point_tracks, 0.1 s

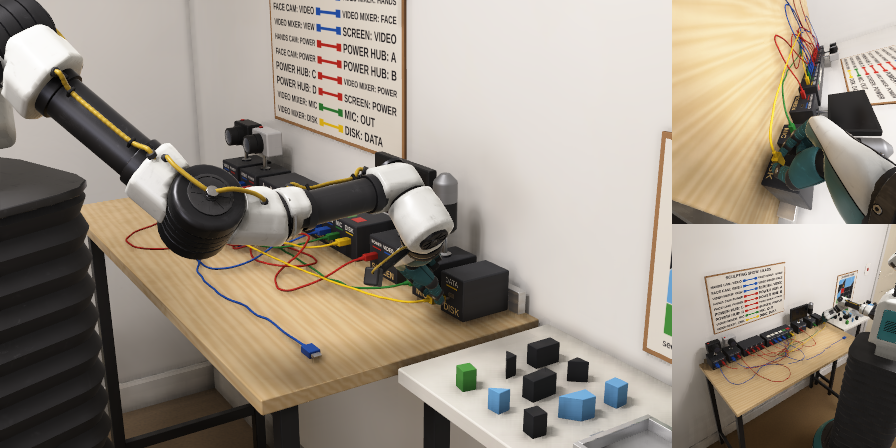R 157 113 1424, 50 70 51, -48 -27 83, 4, tips 16 33 124, 16 60 125, 7 45 63, -11 43 56, -22 41 51. Base. Camera 600, -3 -95 -31
0: (397.7, 242.1, 1.362)
1: (436.5, 295.6, 1.414)
2: (427.9, 290.6, 1.434)
3: (0.016, 0.033, 0.124)
4: (0.016, 0.060, 0.125)
5: (0.007, 0.045, 0.063)
6: (-0.011, 0.043, 0.056)
7: (-0.022, 0.041, 0.051)
base: (0.000, 0.000, 0.000)

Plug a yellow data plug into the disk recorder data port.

0: (398.4, 243.0, 1.364)
1: (436.4, 296.1, 1.417)
2: (429.2, 292.0, 1.434)
3: (0.018, 0.047, 0.120)
4: (0.018, 0.047, 0.121)
6: (-0.010, 0.043, 0.056)
7: (-0.021, 0.041, 0.051)
